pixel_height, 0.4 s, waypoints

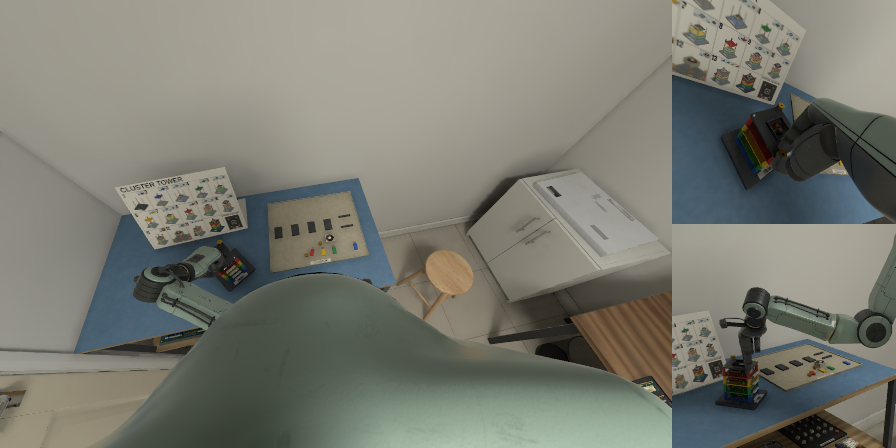R -441 782 292, 0 100 0, 22 0 98, 4, tips 20 40 149, 21 73 150, 9 53 76, -13 51 68. Base. Camera 941, 0 85 53, 100 0 0

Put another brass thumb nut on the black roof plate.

R214268160500430500503t500498500i500501500m500500501r500500501 B500500500
